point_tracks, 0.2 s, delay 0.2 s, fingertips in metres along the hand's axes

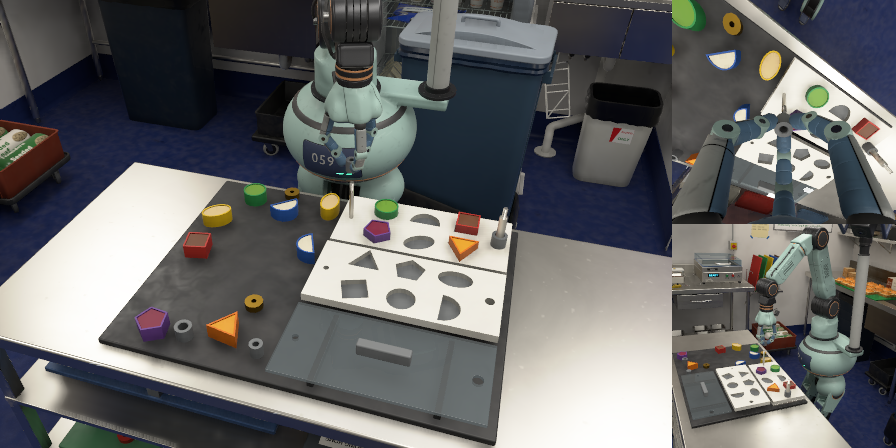R 28 -111 1048, 0 79 62, 97 15 -19, 15, tips 0 -17 146, 14 7 146, -13 7 146. Base. Camera 711, 0 -79 -61
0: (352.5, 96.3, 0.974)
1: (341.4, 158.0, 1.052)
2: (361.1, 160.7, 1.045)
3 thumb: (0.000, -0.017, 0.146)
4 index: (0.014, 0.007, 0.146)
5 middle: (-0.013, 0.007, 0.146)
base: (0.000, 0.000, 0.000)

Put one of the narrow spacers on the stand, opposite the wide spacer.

0: (352.6, 100.4, 0.978)
1: (345.8, 162.1, 1.054)
2: (357.2, 163.7, 1.050)
3 thumb: (0.000, -0.007, 0.141)
4 index: (0.000, 0.000, 0.138)
5 middle: (-0.001, 0.000, 0.138)
